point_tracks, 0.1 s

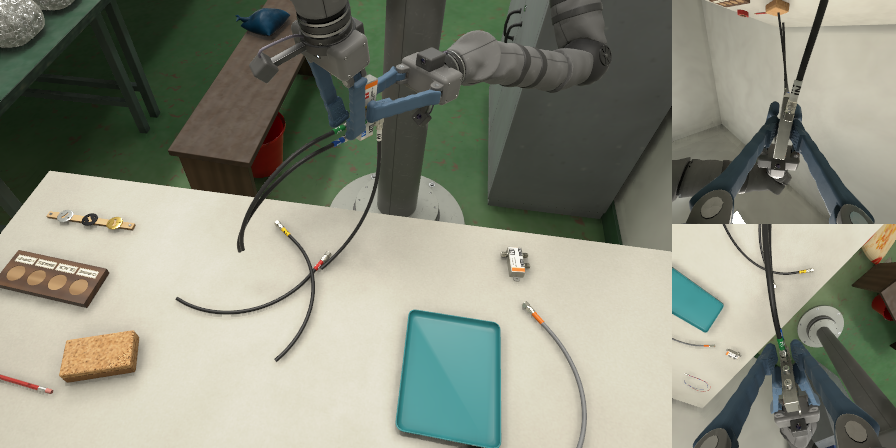R 16 -152 727, 17 52 84, -65 -58 49, 22. L 48 -179 738, -77 44 -47, 64 55 -53, 16. Camera 753, -4 -62 -78
0: (331.8, 55.6, 0.626)
1: (355.0, 127.6, 0.716)
2: (336.6, 114.1, 0.737)
10: (420.8, 80.7, 0.794)
11: (374.8, 110.1, 0.728)
12: (358.5, 99.8, 0.747)

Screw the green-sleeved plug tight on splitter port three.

0: (331.8, 55.6, 0.626)
1: (354.9, 127.6, 0.716)
2: (336.5, 114.0, 0.737)
10: (423.2, 83.4, 0.792)
11: (373.3, 112.5, 0.733)
12: (365.6, 102.1, 0.736)
